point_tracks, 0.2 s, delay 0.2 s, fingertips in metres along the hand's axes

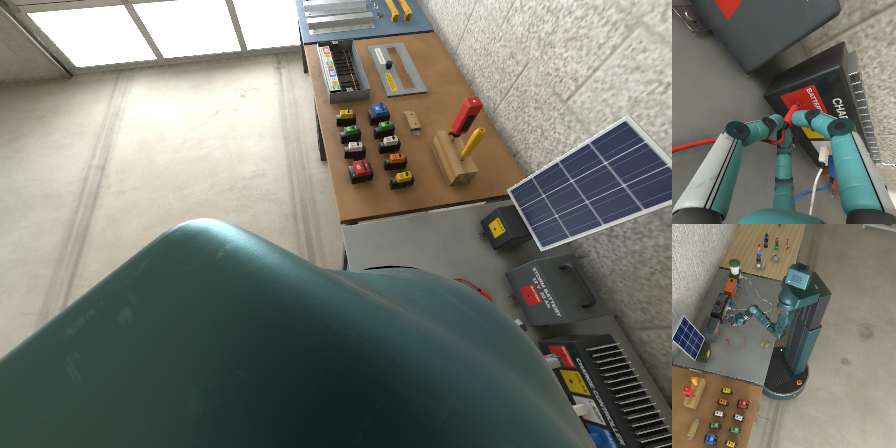R 487 323 593, 87 12 47, 33 56 -76, 10, tips 0 -9 153, 17 10 152, -9 5 153. Base. Head 41 64. Camera 720, 0 -44 -90
0: (512.5, 366.2, 0.536)
1: (533.8, 352.5, 0.604)
2: (545.8, 364.7, 0.581)
3 thumb: (0.000, -0.009, 0.153)
4 index: (0.017, 0.010, 0.152)
5 middle: (-0.009, 0.005, 0.153)
base: (0.000, 0.000, 0.000)
head: (0.723, 1.120)

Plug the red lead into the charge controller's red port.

0: (512.9, 366.3, 0.536)
1: (536.1, 354.6, 0.600)
2: (544.2, 362.8, 0.585)
3 thumb: (0.000, 0.004, 0.146)
4 index: (0.001, 0.001, 0.144)
5 middle: (0.007, -0.004, 0.143)
